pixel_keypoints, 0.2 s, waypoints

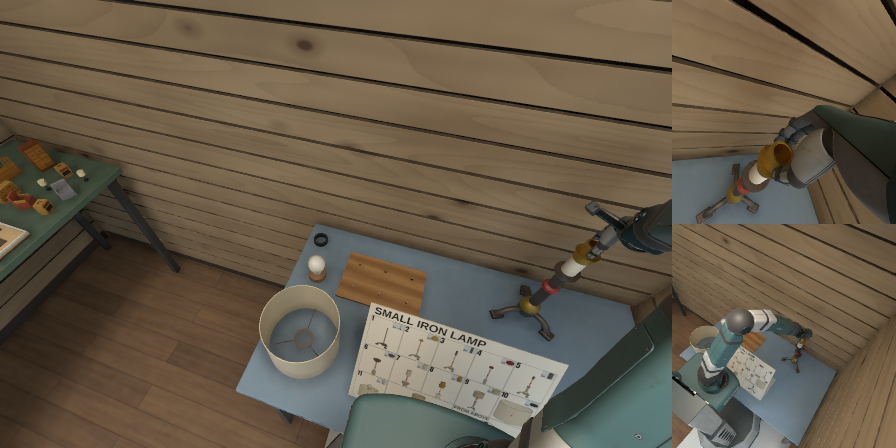R 587 52 718, -10 51 86, 84 -42 34, 27, tips 6 26 123, 25 67 125, 7 69 125. Base. Camera 1693, 0 -63 -78

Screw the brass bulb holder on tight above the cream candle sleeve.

R806495496751537503760529495t518528491i497488496m499485495 B500500500
